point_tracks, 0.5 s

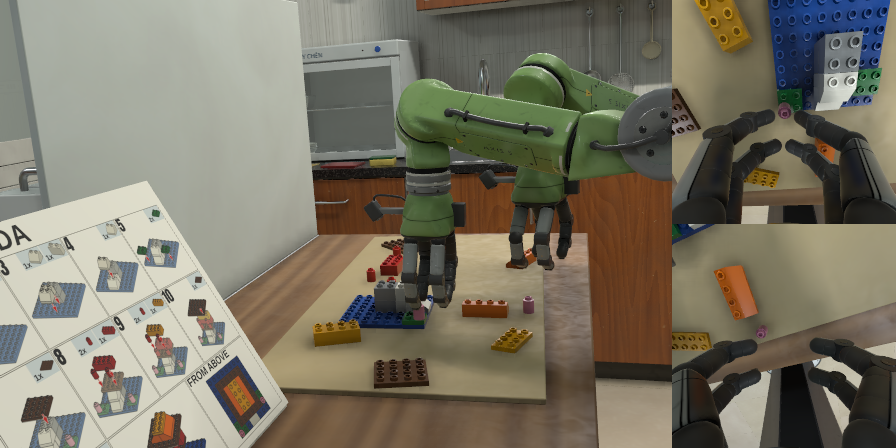R 302 57 1055, 8 98 20, 53 -21 82, 51, tips 18 -34 133, 18 34 133, -18 34 133, -18 -34 133. L 133 102 1006, 6 97 22, 35 -22 91, 20, tips 18 18 146, 18 -18 146, -18 -10 143, -18 10 143. Base. Camera 366, -8 -98 -20
0: (539.8, 180.5, 1.031)
1: (534.4, 268.2, 1.026)
2: (548.7, 255.7, 1.084)
3: (0.018, -0.034, 0.133)
4: (0.018, 0.034, 0.133)
5: (-0.018, 0.034, 0.133)
6: (-0.018, -0.034, 0.133)
10: (428.4, 211.9, 0.980)
11: (434.0, 291.9, 1.024)
12: (427.3, 300.8, 0.988)
13: (0.018, 0.018, 0.146)
14: (0.018, -0.018, 0.146)
15: (-0.018, -0.010, 0.143)
16: (-0.018, 0.010, 0.143)
base: (0.000, 0.000, 0.000)

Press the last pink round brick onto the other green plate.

0: (539.8, 180.6, 1.031)
1: (534.4, 268.3, 1.026)
2: (548.7, 255.7, 1.084)
10: (423.0, 204.1, 0.957)
11: (429.2, 286.2, 1.002)
12: (422.7, 296.0, 0.961)
13: (0.018, 0.020, 0.147)
14: (0.018, -0.020, 0.147)
15: (-0.018, -0.019, 0.147)
16: (-0.018, 0.020, 0.147)
